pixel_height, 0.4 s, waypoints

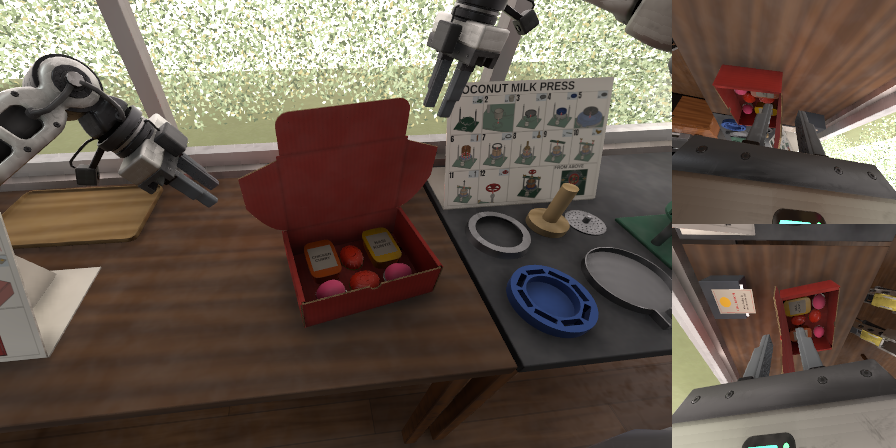R 173 203 504, -18 98 -6, 33 1 -94, 34. L -212 304 397, 51 84 17, -21 -7 97, 34. Base. Head -16 44. Camera 510, 0 69 72, 100 0 0

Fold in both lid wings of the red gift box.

R449132242499503500500 L218184216493489492500 B500500500
